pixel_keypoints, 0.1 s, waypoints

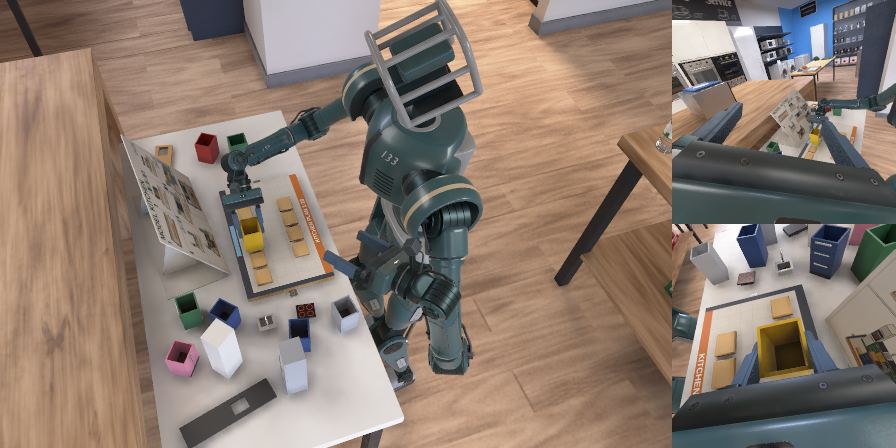R -248 23 1629, 23 97 8, -95 24 -20, 53. L 22 45 1098, -80 -44 40, 55 -31 77, 110. Base. Camera 1411, 2 -60 -80

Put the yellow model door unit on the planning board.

R406454506426510505405517506 L561576500 B500500500
